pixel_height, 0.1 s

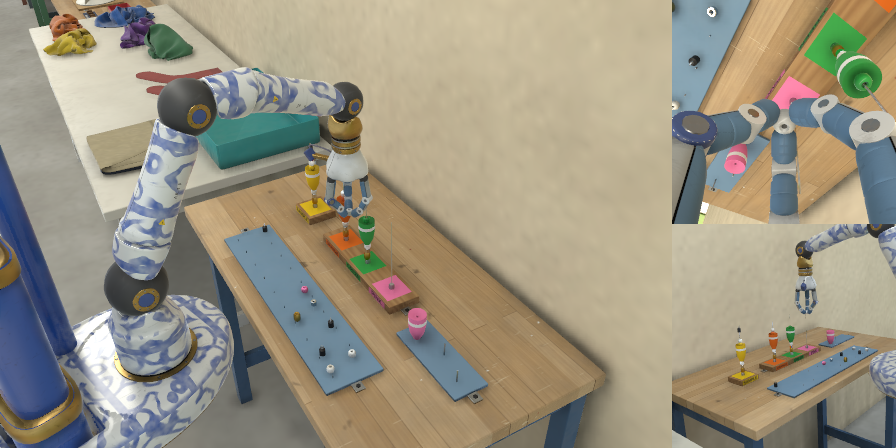R -10 759 1157, 0 100 0, 86 0 50, 10, tips 0 -12 146, 11 6 146, -12 7 146. Base. Camera 979, -3 57 82, 100 5 0

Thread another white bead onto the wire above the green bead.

R359191237500500500490t500509496i488494493m514493493 B500500500
